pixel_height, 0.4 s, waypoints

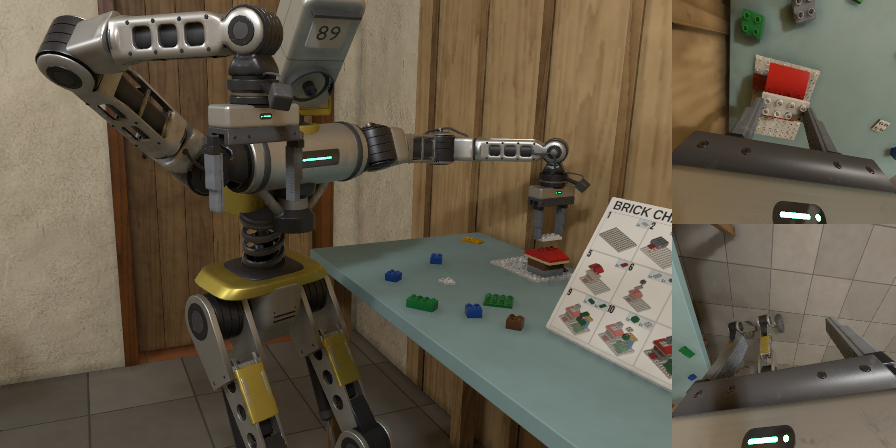R -103 153 803, 0 100 0, -74 0 -67, 110. L 548 380 1539, 0 100 0, -92 0 -40, 57. Base. Camera 497, 0 23 97, 100 -1 0

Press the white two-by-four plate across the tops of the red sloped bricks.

R256196344 L547235107500500500490 B500500500
